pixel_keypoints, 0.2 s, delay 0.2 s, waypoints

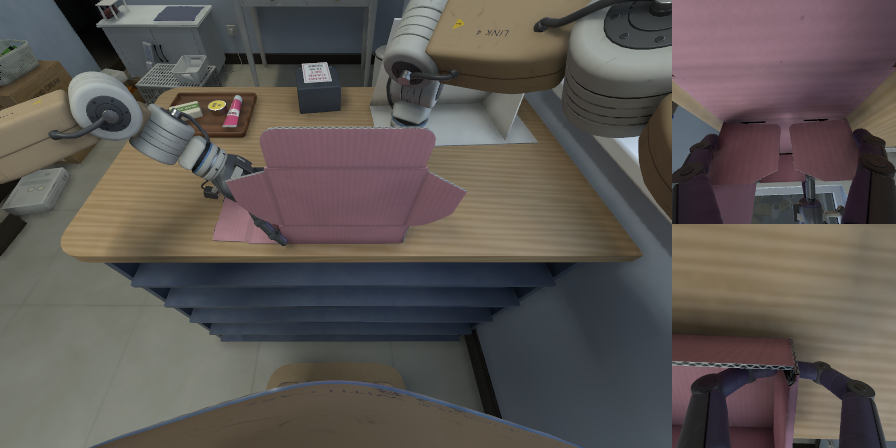R 121 -75 582, 0 58 82, 100 0 0, 12, tips 0 -14 129, 0 15 129. L -100 -36 544, 68 41 60, -1 -82 57, 126, tips 0 85 140, 0 -82 142. Base. Head 0 54. Camera 1310, 0 -58 -82

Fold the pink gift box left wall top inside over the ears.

R565379495549446496558446496t500512491i500481489 L398426500454434500448517500t500492504i500517507 B500500500
